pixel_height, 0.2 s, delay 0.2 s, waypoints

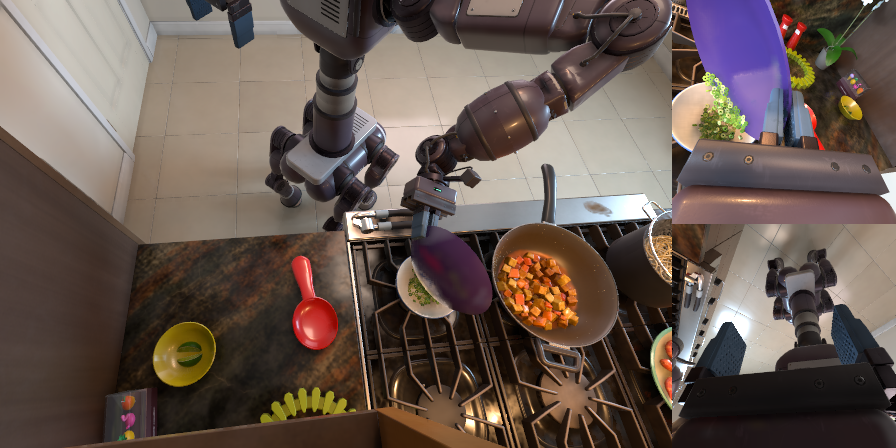R -172 381 554, 0 100 0, -78 0 63, 94. L 208 584 255, -23 16 -96, -94 -29 18, 7. Camera 809, 6 91 42, 100 -6 0

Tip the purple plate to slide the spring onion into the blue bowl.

R221021428500500500500 L436224224481499527493
